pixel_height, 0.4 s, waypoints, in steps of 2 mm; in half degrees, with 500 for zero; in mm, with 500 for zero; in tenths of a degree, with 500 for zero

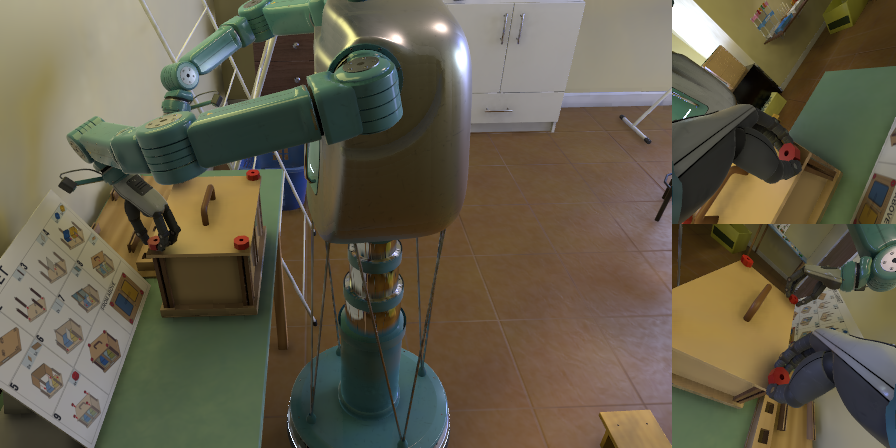R -369 666 1172, 1 100 0, -20 0 -98, 24, tips 17 28 124, 24 66 125, 7 68 126. L -360 665 903, 1 100 0, -93 1 37, 24, tips 16 -27 124, 24 -66 125, 6 -67 125. Base. Camera 1597, 0 57 82, 100 1 0

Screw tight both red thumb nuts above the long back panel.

R179172465501488501507t499497500i500504500m500504500 L154240466500490501506t500503500i500496500m500496500
